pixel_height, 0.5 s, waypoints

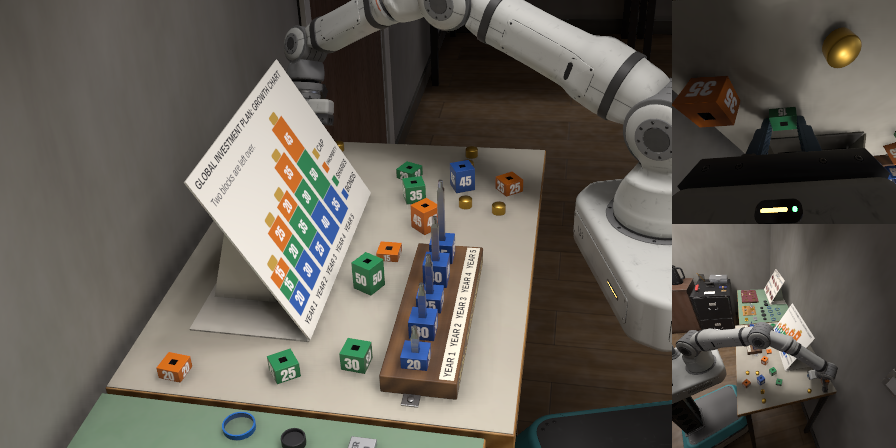R -139 840 1542, -12 87 -48, 97 0 -24, 35. Base. Camera 861, -5 54 84, 100 8 0

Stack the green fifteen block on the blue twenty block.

R302107139500497500490 B500500500
